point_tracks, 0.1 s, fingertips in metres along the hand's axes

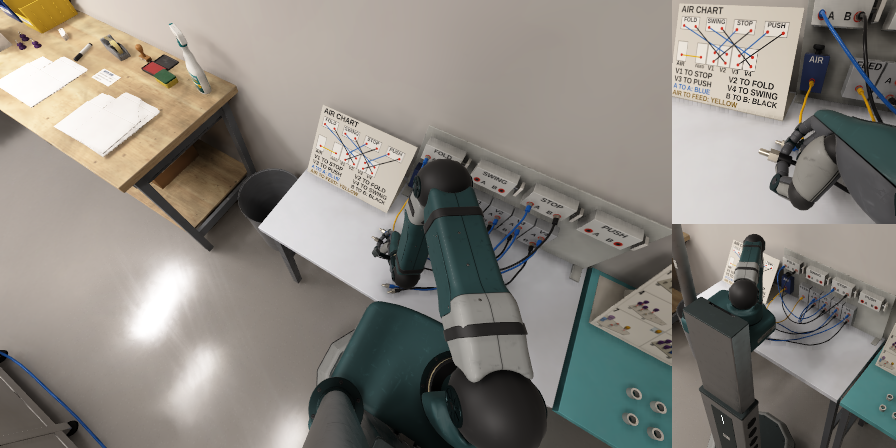R 153 64 1028, -49 6 87, 59 -72 37, 2, tips 16 34 106, 19 58 107, 6 45 63. Base. Camera 1846, 0 -44 -90
0: (400.7, 240.7, 0.923)
1: (376.1, 243.1, 1.024)
2: (379.4, 238.5, 1.032)
3 thumb: (0.016, 0.034, 0.106)
4 index: (0.019, 0.058, 0.107)
5 middle: (0.006, 0.045, 0.063)
base: (0.000, 0.000, 0.000)

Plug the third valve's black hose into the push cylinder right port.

0: (408.8, 244.7, 0.874)
1: (382.8, 248.3, 0.975)
2: (385.9, 244.1, 0.983)
3 thumb: (0.018, 0.041, 0.102)
4 index: (0.020, 0.050, 0.102)
5 middle: (0.007, 0.045, 0.063)
